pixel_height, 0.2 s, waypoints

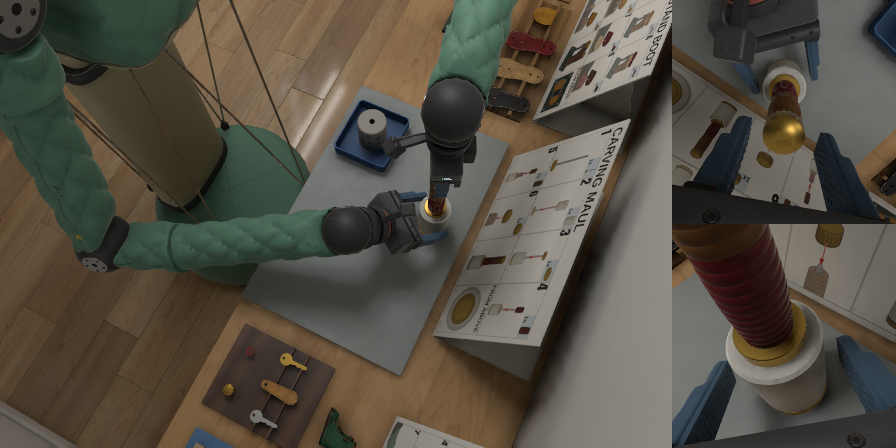R 97 1152 457, 75 57 33, 40 1 -92, 80. L 104 975 460, 0 100 0, 6 0 100, 50. Camera 1213, -7 93 36, 100 8 0

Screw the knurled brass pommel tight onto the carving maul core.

R416217085500500500504 L442165268493500502505
